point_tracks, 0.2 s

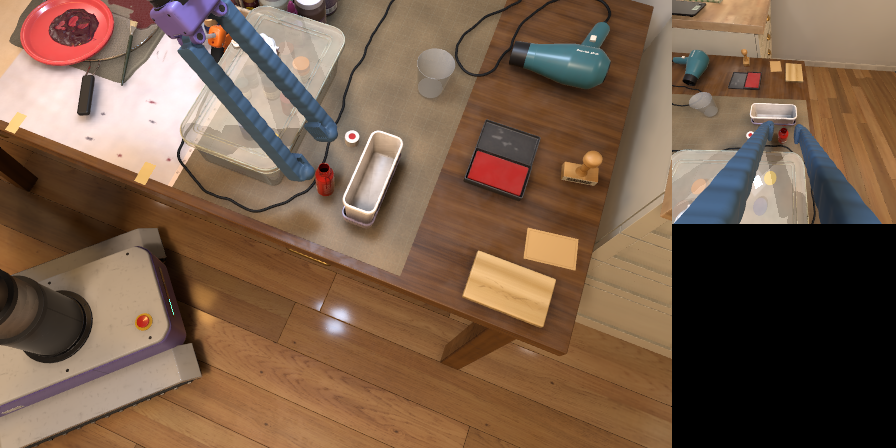R -43 -125 851, 52 55 65, -47 82 -32, 54. Camera 875, -2 -37 -93
0: (264.0, 95.5, 0.773)
1: (319.4, 129.8, 0.863)
2: (297.6, 164.9, 0.839)

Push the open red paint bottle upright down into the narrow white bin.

0: (266.2, 97.9, 0.776)
1: (321.3, 132.0, 0.866)
2: (299.4, 166.9, 0.842)
